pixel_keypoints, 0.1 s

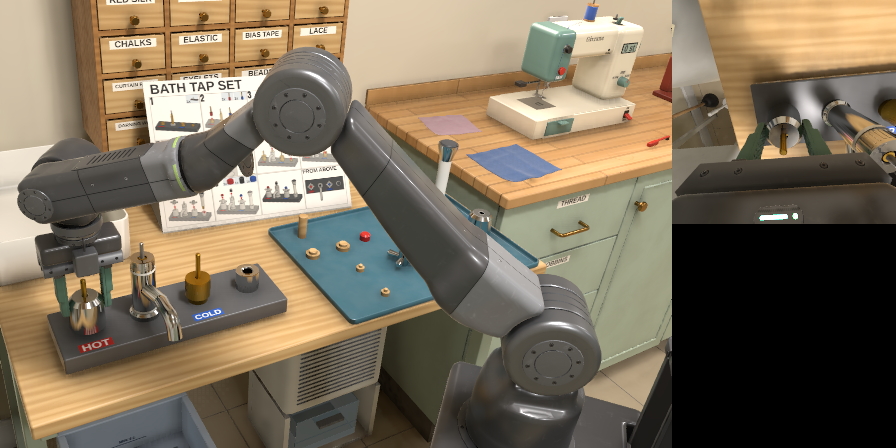R -381 119 1060, -9 85 51, 85 -20 48, 51. Camera 760, 9 -86 -51

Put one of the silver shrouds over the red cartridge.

R244523504231628507271614502
